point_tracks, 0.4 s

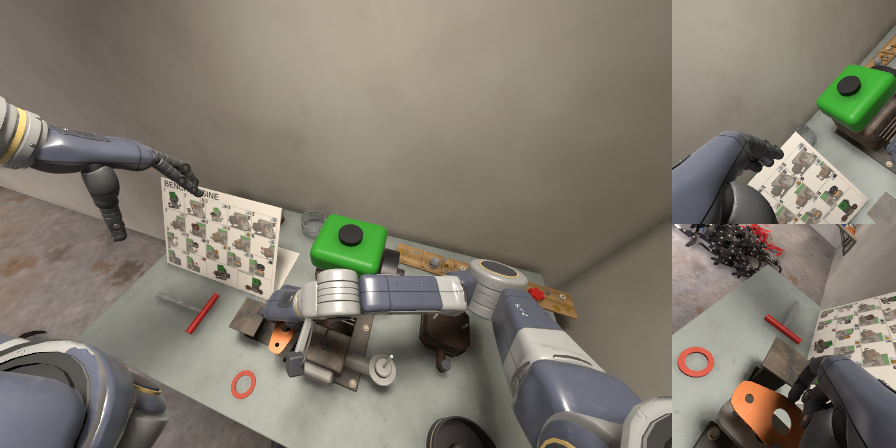R -111 234 512, -1 69 72, -94 -25 23, 28, tips 16 17 107, 16 77 108, 6 44 65, -10 41 58, -22 41 52. L -271 -22 345, 0 68 73, -56 61 -56, 96, tips 15 12 123, 21 -106 124, 4 -106 125, -13 -107 122, -28 -104 102. Base. Head 5 47. Camera 674, 0 -68 -73
0: (277.2, 302.5, 0.425)
1: (295.9, 329.0, 0.507)
2: (277.0, 321.5, 0.518)
3: (0.016, 0.017, 0.107)
4: (0.016, 0.077, 0.108)
5: (0.006, 0.044, 0.065)
6: (-0.010, 0.041, 0.058)
7: (-0.022, 0.041, 0.052)
10: (99.0, 132.2, 0.257)
11: (117.4, 232.1, 0.312)
12: (193.7, 188.9, 0.378)
13: (0.015, 0.012, 0.123)
14: (0.021, -0.106, 0.124)
15: (0.004, -0.106, 0.125)
16: (-0.013, -0.107, 0.122)
17: (-0.028, -0.104, 0.102)
base: (0.000, 0.000, 0.000)
head: (0.081, 0.821)

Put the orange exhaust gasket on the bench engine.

0: (276.9, 302.0, 0.428)
1: (292.3, 327.1, 0.512)
2: (279.4, 322.0, 0.519)
3: (0.017, 0.022, 0.106)
4: (0.017, 0.071, 0.107)
5: (0.006, 0.044, 0.064)
6: (-0.011, 0.042, 0.057)
7: (-0.021, 0.041, 0.052)
10: (99.9, 132.1, 0.257)
11: (118.1, 231.9, 0.312)
12: (194.3, 188.7, 0.378)
